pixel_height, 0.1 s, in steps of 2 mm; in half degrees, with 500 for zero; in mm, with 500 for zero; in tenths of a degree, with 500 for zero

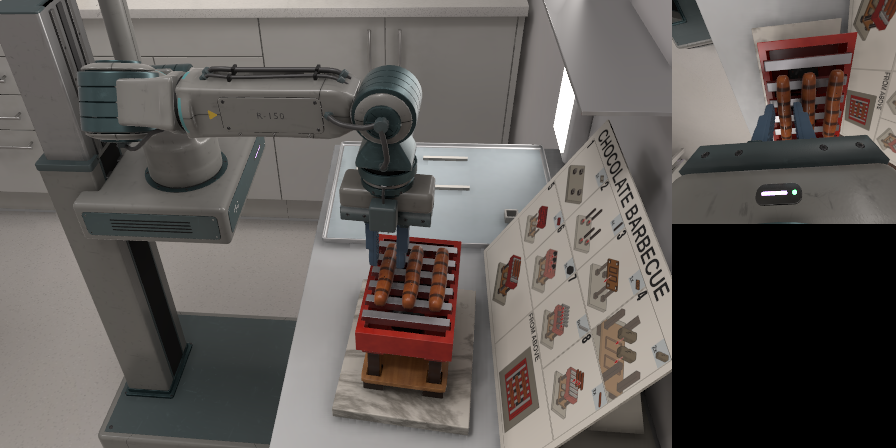R 38 579 634, 0 100 0, 98 0 -20, 25. Base. Camera 1637, -3 63 77, 100 5 0

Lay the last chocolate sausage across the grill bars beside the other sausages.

R381234547501500500535 B500500500
